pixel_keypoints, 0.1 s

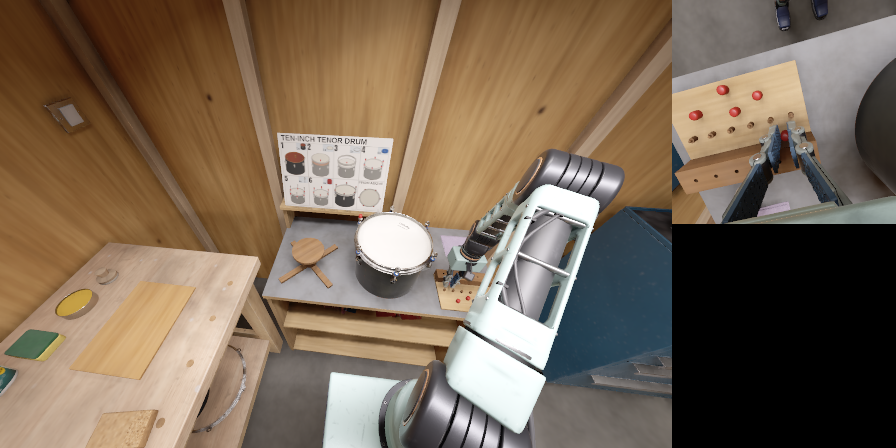R 437 225 860, 0 70 71, -99 -8 7, 13. Base. Camera 808, 0 -70 -71

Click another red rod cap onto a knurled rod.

R628549462618577466613577465
